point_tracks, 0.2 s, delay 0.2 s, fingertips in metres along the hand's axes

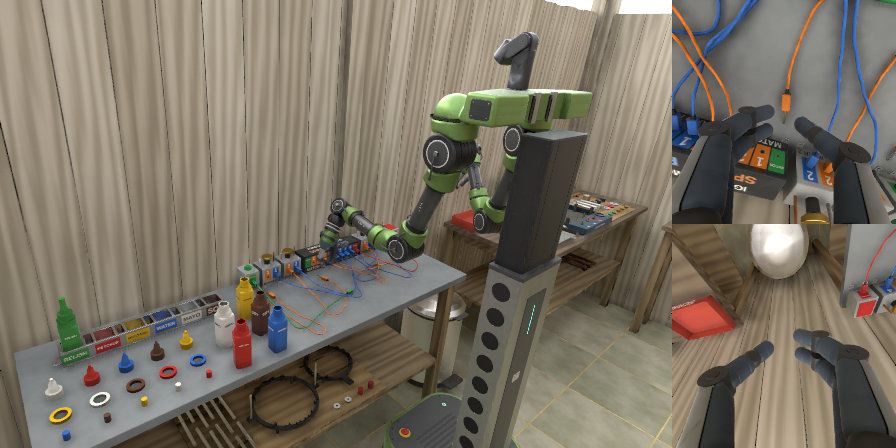R 597 -192 2075, -22 67 71, -88 16 -44, 22, tips 0 -20 145, 12 19 147, -12 19 147. L -38 161 1768, -9 88 46, -60 32 -73, 22, tips 0 20 145, 12 -19 147, -12 -19 146. Base. Camera 902, 5 -92 -38
0: (469.3, 164.3, 1.990)
1: (461.5, 182.8, 2.084)
2: (455.0, 183.8, 2.066)
3 thumb: (0.000, -0.020, 0.145)
4 index: (0.012, 0.019, 0.147)
5 middle: (-0.012, 0.019, 0.147)
10: (328.1, 236.6, 1.713)
11: (322.6, 263.9, 1.753)
12: (328.9, 259.9, 1.784)
13 thumb: (0.000, 0.020, 0.145)
14 index: (0.012, -0.019, 0.147)
15 middle: (-0.012, -0.019, 0.146)
base: (0.000, 0.000, 0.000)

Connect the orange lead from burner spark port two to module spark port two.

0: (469.3, 164.3, 1.991)
1: (461.5, 182.8, 2.084)
2: (455.0, 183.8, 2.066)
4 index: (0.012, 0.018, 0.147)
10: (327.8, 244.3, 1.727)
11: (322.3, 271.2, 1.766)
12: (328.6, 267.1, 1.797)
13 thumb: (0.000, 0.021, 0.146)
14 index: (0.012, -0.019, 0.146)
15 middle: (-0.012, -0.020, 0.147)
